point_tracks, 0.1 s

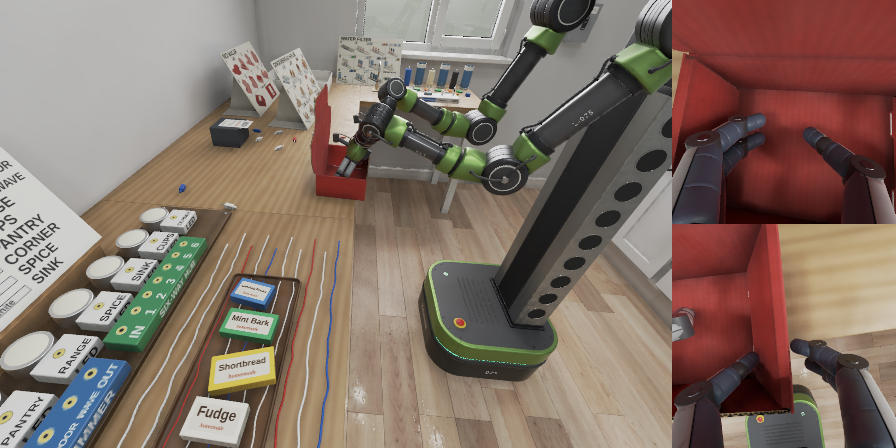R 89 -240 1074, -39 70 60, 14 -60 79, 41, tips 0 -36 145, 12 15 145, -12 30 146. L 6 -146 968, -50 72 49, 13 -49 86, 41, tips 0 30 145, 12 -28 147, -12 -28 147. Base. Camera 506, 4 -79 -62
0: (375.3, 126.1, 1.002)
1: (359.0, 159.7, 1.050)
2: (360.3, 152.6, 1.098)
3: (0.000, -0.036, 0.145)
4: (0.012, 0.015, 0.145)
5: (-0.012, 0.030, 0.146)
10: (356.8, 146.7, 0.910)
11: (338.2, 174.6, 0.995)
12: (335.8, 181.4, 0.942)
13: (0.000, 0.030, 0.145)
14: (0.012, -0.028, 0.147)
15: (-0.012, -0.028, 0.147)
base: (0.000, 0.000, 0.000)

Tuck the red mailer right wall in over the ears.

0: (374.8, 126.4, 1.001)
1: (359.0, 158.9, 1.059)
2: (360.0, 153.4, 1.092)
3: (0.000, -0.031, 0.145)
4: (0.012, 0.012, 0.145)
5: (-0.012, 0.027, 0.146)
10: (356.2, 150.0, 0.919)
11: (338.3, 177.4, 1.008)
12: (335.5, 185.4, 0.943)
13: (0.000, 0.043, 0.148)
15: (-0.012, -0.028, 0.146)
